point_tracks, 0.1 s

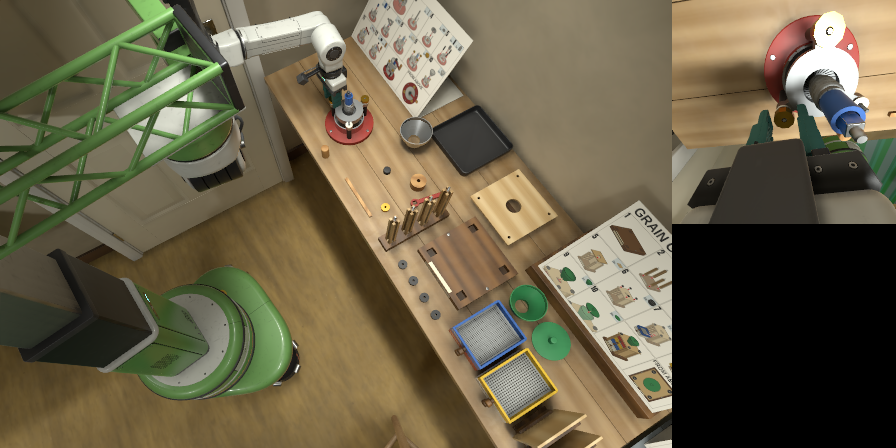R -10 -393 1340, 4 36 93, 54 77 -33, 35. Base. Camera 1203, -4 -36 -93
0: (329.9, 70.7, 1.228)
1: (327.0, 91.4, 1.349)
2: (336.6, 103.4, 1.331)
base: (0.000, 0.000, 0.000)

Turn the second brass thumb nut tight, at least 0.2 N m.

0: (329.8, 70.6, 1.229)
1: (324.1, 94.0, 1.346)
2: (339.5, 100.7, 1.335)
